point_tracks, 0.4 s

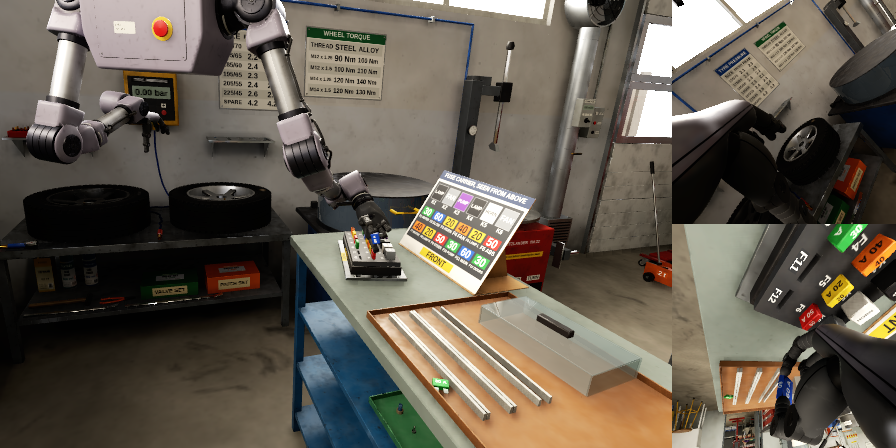R 106 42 1164, 10 34 -94, 43 83 35, 13, tips 14 26 108, 22 64 110, 5 45 63, -12 43 56, -28 41 51. L -636 -297 1519, -5 70 72, -27 68 -68, 96, tips 15 12 123, 26 -105 124, 5 -106 125, -16 -106 122, -40 -102 103. Base. Camera 508, 5 -95 -29
0: (366.6, 223.4, 1.276)
1: (371.5, 233.3, 1.158)
2: (376.5, 243.4, 1.170)
3: (0.014, 0.026, 0.108)
4: (0.022, 0.064, 0.110)
5: (0.005, 0.045, 0.063)
6: (-0.012, 0.043, 0.056)
7: (-0.028, 0.041, 0.051)
10: (145.8, 108.8, 1.433)
11: (145.5, 148.2, 1.479)
12: (163.8, 130.2, 1.558)
13: (0.015, 0.012, 0.123)
14: (0.026, -0.105, 0.124)
15: (0.005, -0.106, 0.125)
16: (-0.016, -0.106, 0.122)
17: (-0.040, -0.102, 0.103)
base: (0.000, 0.000, 0.000)

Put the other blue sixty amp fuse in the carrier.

0: (356.9, 223.2, 1.281)
1: (371.5, 232.1, 1.168)
2: (373.0, 238.7, 1.175)
3: (0.015, 0.035, 0.105)
4: (0.021, 0.055, 0.105)
